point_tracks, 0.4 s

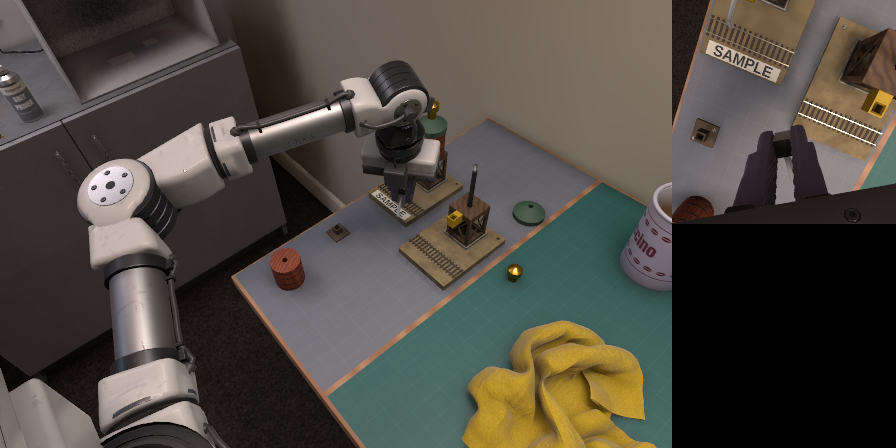R 113 -51 797, 15 52 84, 95 16 -27, 13. Base. Camera 699, -10 -66 -74
0: (399.1, 146.0, 0.696)
1: (391.9, 191.5, 0.801)
2: (411.2, 194.4, 0.792)
base: (0.000, 0.000, 0.000)

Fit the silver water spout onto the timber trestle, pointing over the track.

0: (444.5, 145.6, 0.677)
1: (440.4, 191.8, 0.780)
2: (455.1, 201.0, 0.763)
